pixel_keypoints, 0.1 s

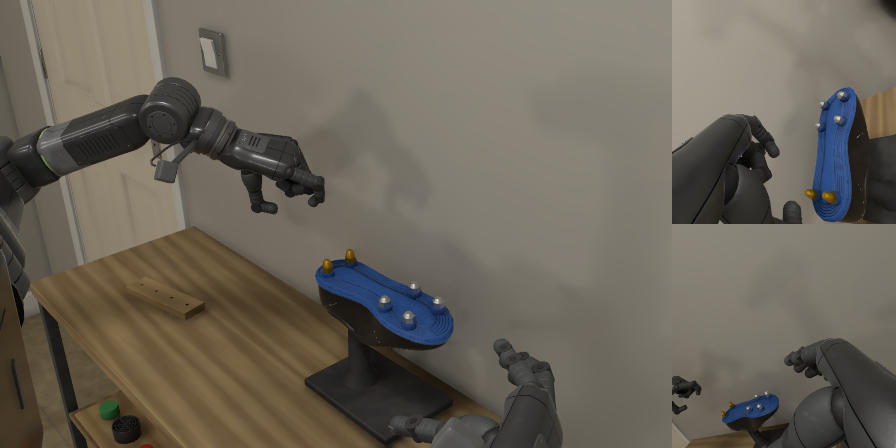R 105 144 688, -43 -15 89, 82 -47 31, 96, tips 15 -12 123, 21 106 124, 4 106 125, -13 107 122, -28 104 102. L -58 -20 1129, 38 70 61, -90 13 41, 31, tips 16 -15 108, 16 -79 109, 6 -43 74, -10 -40 66, -21 -40 59. Base. Camera 785, -6 -90 -43

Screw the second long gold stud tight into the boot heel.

R709826500 L410384488435482489467468492t500500500i500500500m500500500r500500500l500500499 B500500500
